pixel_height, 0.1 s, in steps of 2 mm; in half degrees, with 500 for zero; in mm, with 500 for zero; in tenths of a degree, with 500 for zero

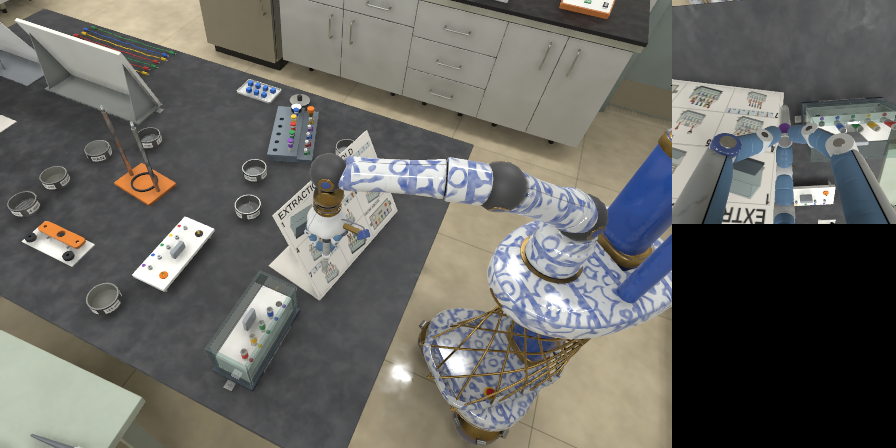R 7 863 619, -1 100 0, -86 -1 -51, 10, tips 0 -12 146, 12 6 146, -11 7 146. Base. Camera 1924, 3 78 63, 100 -4 0

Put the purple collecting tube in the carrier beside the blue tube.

R325248531500500500490t501511494i483490489m514492492 B526518488
